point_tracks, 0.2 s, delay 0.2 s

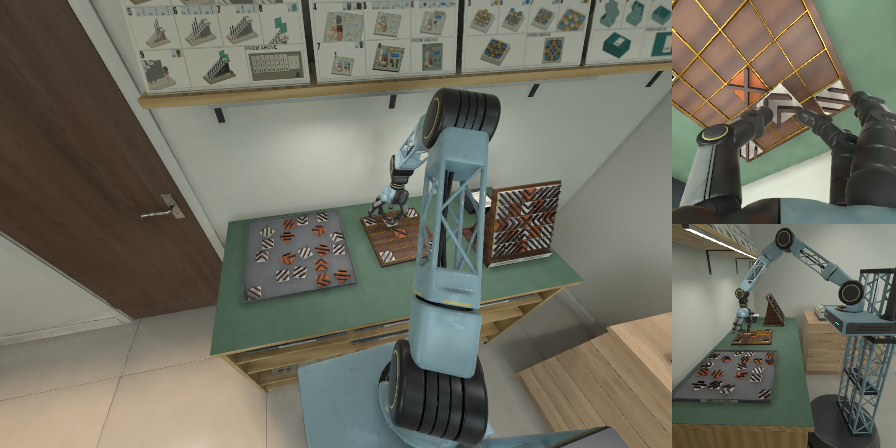R 256 -39 1165, 0 68 73, -91 -31 29, 33, tips 0 -27 176, 30 94 176, 0 29 178, -30 94 176. Base. Head -14 47. Camera 921, 0 -68 -73
0: (393.8, 195.3, 1.077)
1: (394.9, 216.5, 1.158)
2: (383.9, 213.1, 1.173)
3: (0.000, -0.027, 0.176)
4: (0.030, 0.094, 0.176)
5: (0.000, 0.029, 0.178)
6: (-0.030, 0.094, 0.176)
base: (0.000, 0.000, 0.000)
head: (-0.247, 0.821)

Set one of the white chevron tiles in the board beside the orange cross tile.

0: (399.3, 195.2, 1.096)
1: (398.5, 215.8, 1.176)
2: (390.9, 213.0, 1.190)
3: (0.000, -0.020, 0.174)
5: (0.000, 0.019, 0.175)
